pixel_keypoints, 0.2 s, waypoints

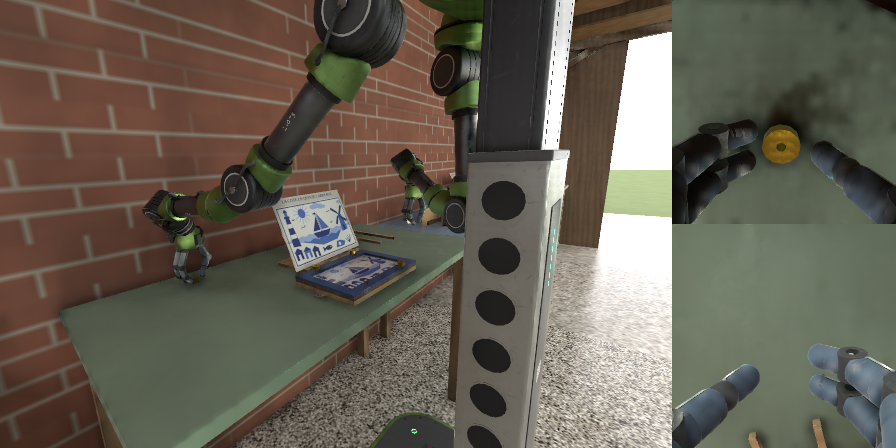R 308 -16 1175, 4 98 20, -78 16 -61, 33, tips 0 -26 145, 12 25 146, -12 24 147. L -440 159 940, 4 98 21, 44 -20 88, 36, tips 0 27 145, 12 -26 147, -12 -26 147. Base. Camera 358, -3 -98 -21

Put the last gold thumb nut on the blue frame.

R578446500581491500573494500t500500500i500500500m500500500 L354522502367572506350583497t500500500i500500500m500500500 B500500500
